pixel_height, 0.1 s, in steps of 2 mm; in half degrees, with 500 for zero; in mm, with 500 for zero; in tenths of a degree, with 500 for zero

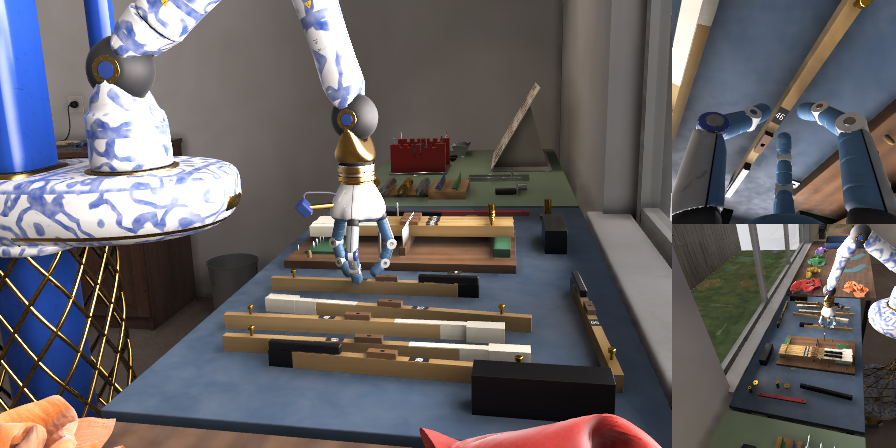R 23 336 1087, -1 100 0, 25 0 97, 34, tips 0 -25 146, 22 12 147, -22 13 146. Base. Camera 1137, -1 23 97, 100 5 0

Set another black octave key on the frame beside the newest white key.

R359276395500500500484t500510500i490495499m508495500 B500500500
